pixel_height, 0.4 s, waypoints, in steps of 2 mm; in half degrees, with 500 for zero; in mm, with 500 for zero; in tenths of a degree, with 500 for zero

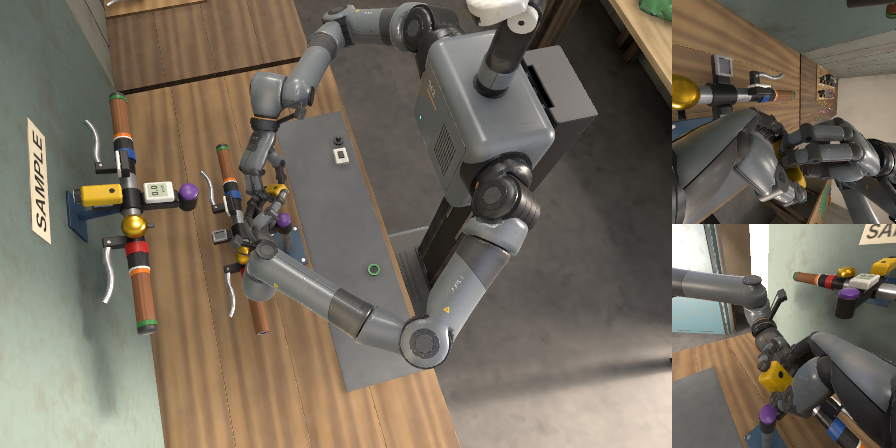R -108 1042 550, 34 84 -41, -65 -11 -75, 28, tips 17 25 123, 26 70 125, 6 70 125, -13 40 60. L -113 1053 543, 42 -14 90, 57 -73 -38, 75, tips 17 -1 124, 28 -93 124, 6 -93 125, -14 -43 56. Base. Camera 2210, 3 91 41, 100 -3 0

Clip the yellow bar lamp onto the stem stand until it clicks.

R273189584500500500485t503525493i499488497m500487496r500502496 L271194579500500500509t500506500i501494500m500494500r500500501 B500500500
